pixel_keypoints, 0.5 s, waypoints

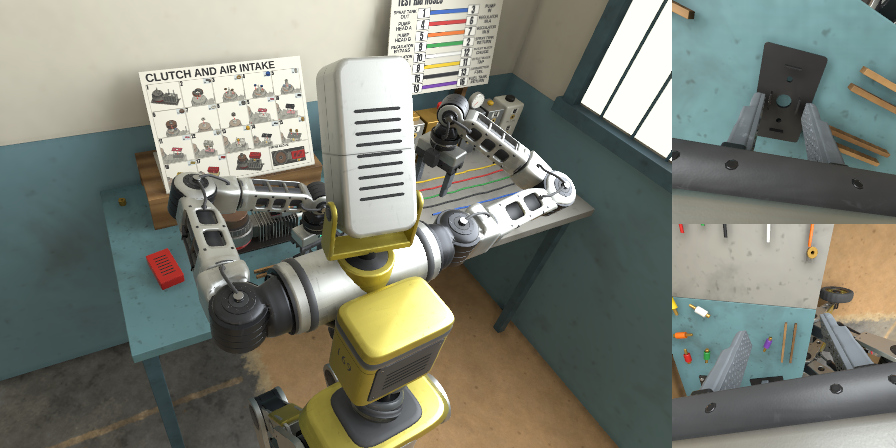R 241 -103 1197, -10 72 69, 69 54 -47, 70. L -62 91 1228, -10 72 68, -77 37 -51, 39. Base. Camera 1696, 10 -72 -68

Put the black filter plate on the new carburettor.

R605380500 L479504503472555511478550495 B500500500
